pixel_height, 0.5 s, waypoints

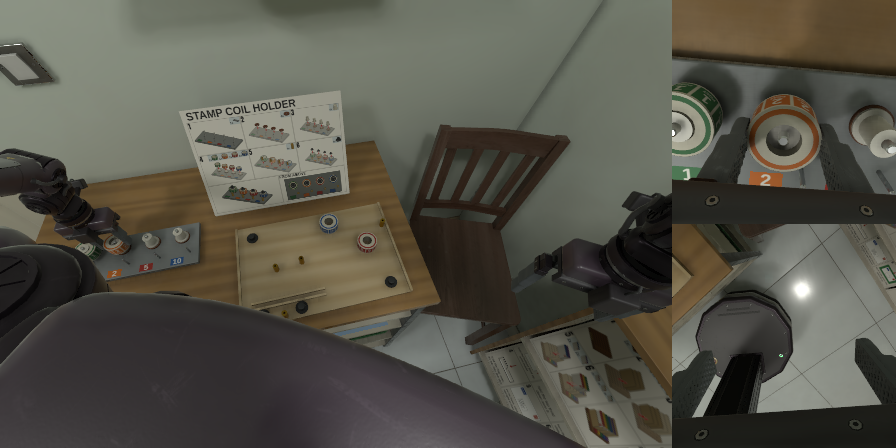R 345 432 134, 0 100 0, 93 0 -38, 110. L -593 674 360, 0 100 0, 97 0 23, 52. Base. Head 22 58. Camera 725, 0 85 53, 100 0 0

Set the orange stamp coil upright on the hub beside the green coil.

R558297293500500500500 L116243042500500500490 B500500500
